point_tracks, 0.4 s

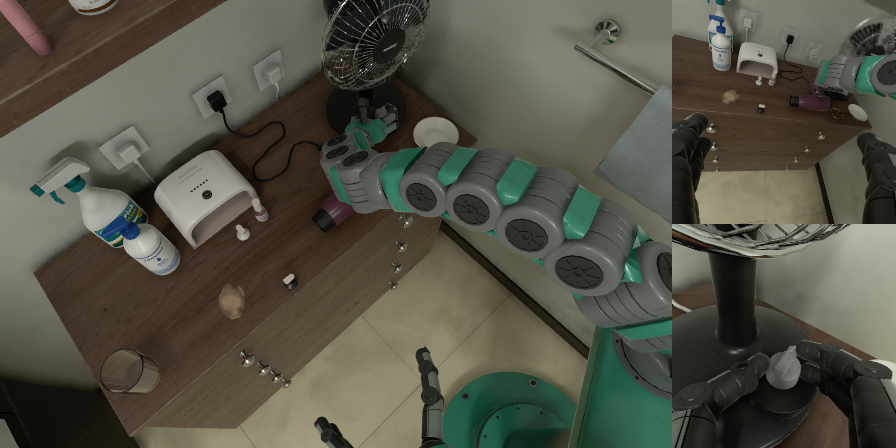R 107 -272 1062, 37 -58 72, 92 12 -37, 23, tips 0 -21 145, 12 18 146, -12 21 146. L 49 211 534, -33 -49 81, 79 -61 -5, 126, tips 0 75 145, 12 -74 147, -12 -74 147. Camera 903, -6 -43 -90
0: (363.1, 132.8, 0.975)
1: (370.6, 111.2, 1.070)
2: (387.8, 111.6, 1.053)
3: (0.000, -0.021, 0.145)
4: (0.012, 0.018, 0.146)
5: (-0.012, 0.021, 0.146)
10: (423.7, 492.2, 0.437)
11: (423.0, 359.4, 0.530)
12: (328.4, 430.4, 0.537)
13: (0.000, 0.075, 0.145)
14: (0.012, -0.074, 0.147)
15: (-0.012, -0.074, 0.147)

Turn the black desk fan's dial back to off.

0: (374.0, 132.0, 0.967)
1: (374.0, 111.9, 1.065)
2: (385.2, 110.3, 1.057)
3: (0.000, -0.009, 0.142)
4: (0.012, 0.011, 0.143)
5: (-0.012, 0.011, 0.144)
